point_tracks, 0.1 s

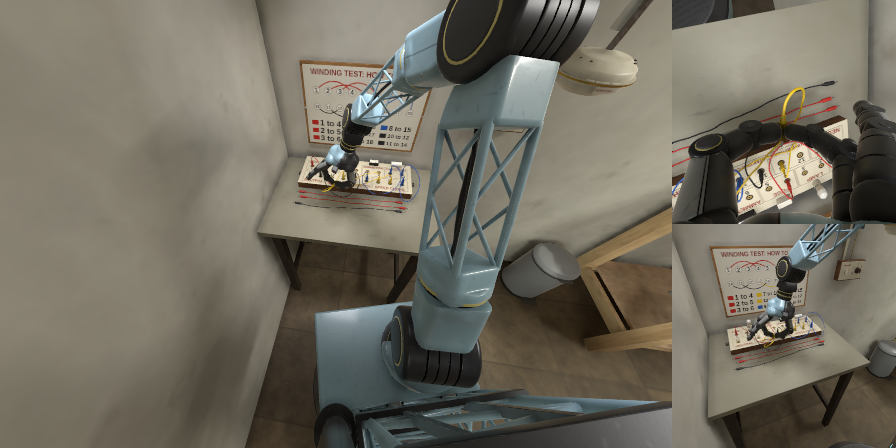R -8 -162 907, -28 58 77, -87 -49 6, 2, tips 0 -15 157, 30 99 175, 0 10 160, -30 98 176. Base. Camera 787, 0 -59 -81
0: (341.8, 159.4, 0.815)
1: (335.3, 184.3, 0.906)
2: (330.6, 181.6, 0.908)
3: (0.000, -0.015, 0.157)
4: (0.030, 0.099, 0.175)
5: (0.000, 0.010, 0.160)
6: (-0.030, 0.098, 0.176)
base: (0.000, 0.000, 0.000)

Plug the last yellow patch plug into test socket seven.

0: (334.2, 157.4, 0.848)
1: (325.4, 183.6, 0.924)
2: (321.1, 181.5, 0.923)
3: (0.000, -0.002, 0.149)
4: (0.030, 0.098, 0.175)
5: (0.000, -0.012, 0.145)
